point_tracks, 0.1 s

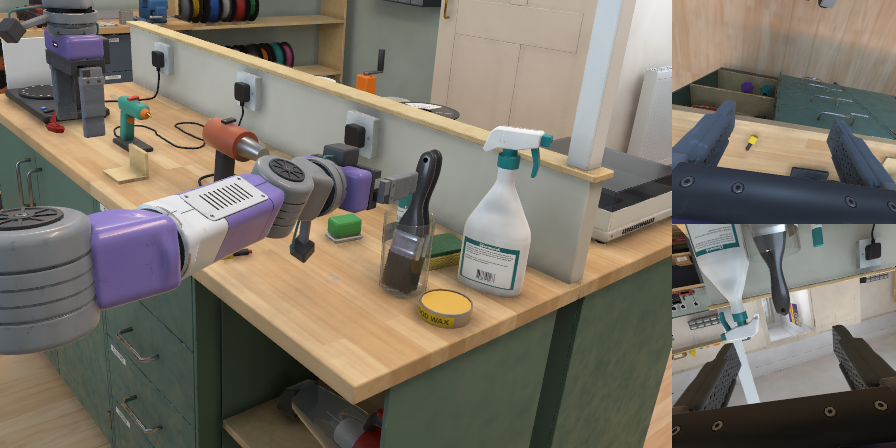R 53 -68 961, 54 -17 82, -83 -27 49, 94. L -369 -151 1026, -6 92 39, -63 -34 70, 94. Camera 539, 6 -92 -39
0: (325.4, 184.0, 0.862)
1: (411.8, 182.8, 0.933)
2: (339.3, 163.1, 0.989)
10: (71.6, 33.0, 0.979)
11: (64.6, 109.2, 1.066)
12: (94.4, 127.9, 0.986)

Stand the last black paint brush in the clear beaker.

done
